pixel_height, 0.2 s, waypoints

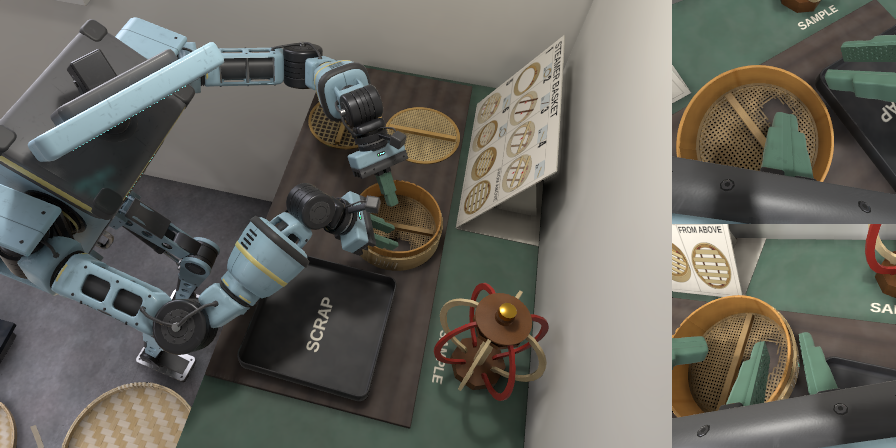R 109 988 624, 74 66 10, 14 0 -99, 30. L 119 990 718, 32 75 -58, -88 1 -48, 0. Base. Camera 1139, 0 83 55, 100 0 0

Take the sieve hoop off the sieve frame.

R390236150500501500500 L390199148499499500501
